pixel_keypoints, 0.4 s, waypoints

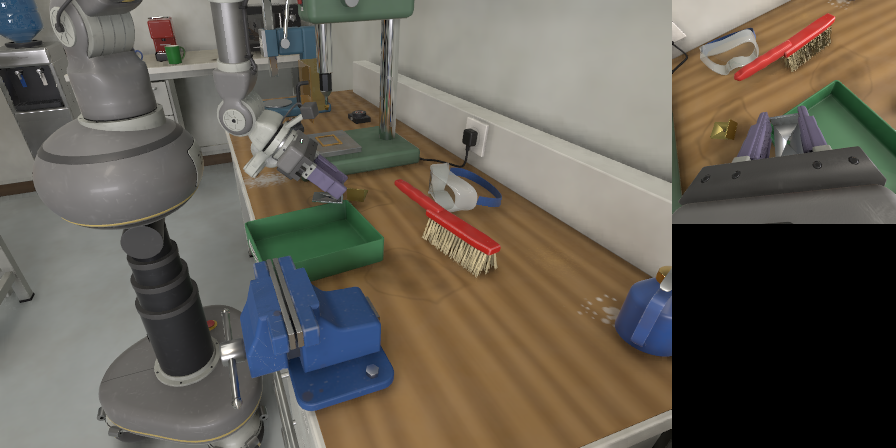R 4 -77 777, 78 55 29, -6 53 -85, 39. Camera 444, -3 -85 -52

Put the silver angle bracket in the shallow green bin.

R418408428471474382456493394
